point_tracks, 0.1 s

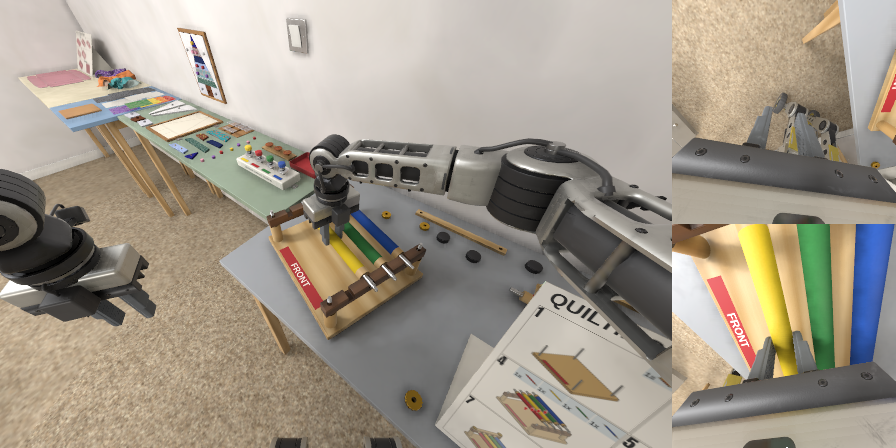R -9 30 560, 0 71 71, 84 -38 38, 25. L -310 134 358, 0 71 71, 96 -20 21, 32. Base. Head 0 45. Camera 523, 0 -71 -71
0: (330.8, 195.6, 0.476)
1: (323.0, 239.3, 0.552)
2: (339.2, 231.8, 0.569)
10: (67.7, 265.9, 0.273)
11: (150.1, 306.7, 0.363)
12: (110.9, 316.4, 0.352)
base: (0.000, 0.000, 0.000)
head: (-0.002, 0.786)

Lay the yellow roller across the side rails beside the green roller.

0: (330.9, 197.0, 0.479)
1: (327.7, 238.1, 0.559)
2: (334.9, 234.8, 0.567)
10: (67.5, 265.9, 0.273)
11: (150.0, 306.7, 0.363)
12: (110.8, 316.4, 0.352)
